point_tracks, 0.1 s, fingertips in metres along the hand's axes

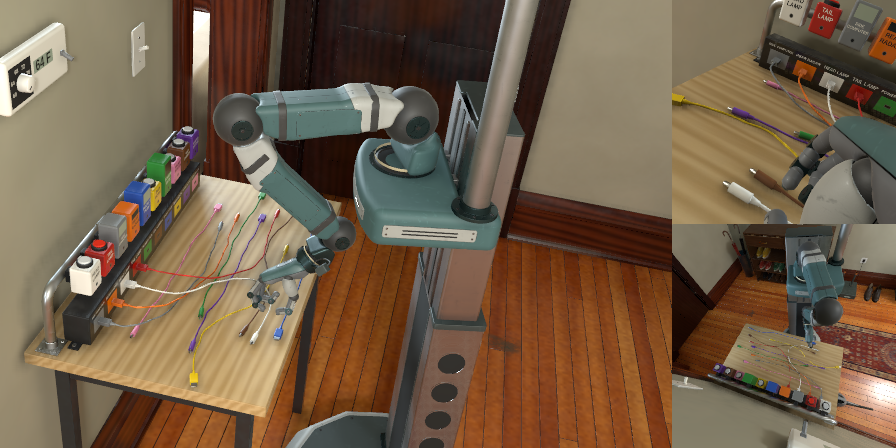R -145 199 1791, -19 96 20, -97 -21 13, 11, tips 17 28 107, 18 66 108, 7 44 74. Base. Camera 1216, 11 -83 -55
0: (278.7, 261.5, 1.767)
1: (276.2, 315.0, 1.789)
2: (262.6, 311.7, 1.793)
3 thumb: (0.017, 0.028, 0.107)
4 index: (0.018, 0.066, 0.108)
5 middle: (0.007, 0.044, 0.074)
base: (0.000, 0.000, 0.000)

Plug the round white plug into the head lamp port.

0: (276.6, 263.4, 1.763)
1: (274.3, 316.9, 1.786)
2: (260.7, 313.8, 1.789)
5 middle: (0.007, 0.044, 0.073)
